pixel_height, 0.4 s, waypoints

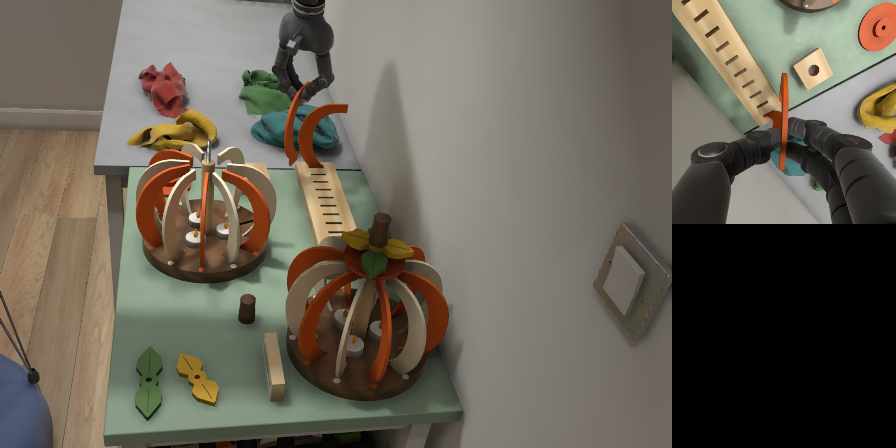R 7 595 1336, 2 98 19, -93 -5 38, 0, tips 0 -12 176, 15 10 178, -15 10 178. Base. Camera 830, 8 57 82, 99 -13 0

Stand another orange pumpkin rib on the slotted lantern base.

R271089234499402500500t500524487i500481491m500481491 B500500499
